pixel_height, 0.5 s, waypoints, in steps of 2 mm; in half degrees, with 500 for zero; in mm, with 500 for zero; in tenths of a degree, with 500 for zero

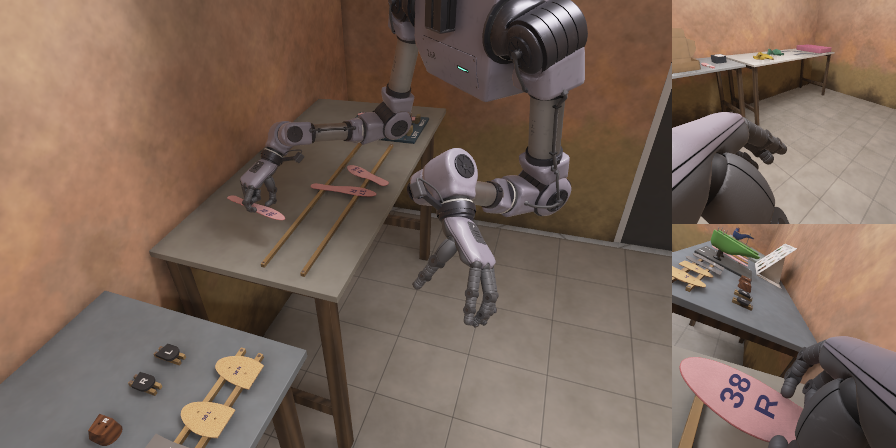R -279 735 1110, -8 97 -22, -71 -21 -67, 21, tips 15 22 108, 23 71 109, 5 44 67, -12 41 60, -27 39 54. L 129 575 562, -46 79 -41, -61 5 79, 96, tips 15 12 123, 26 -105 124, 5 -106 125, -16 -106 122, -40 -102 103. Base. Camera 1628, -5 58 81, 100 9 0

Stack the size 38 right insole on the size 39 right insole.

R258181468489559529497t501502499i500498499m500500500r500500500l500500500 L444299526500500500500 B500500500
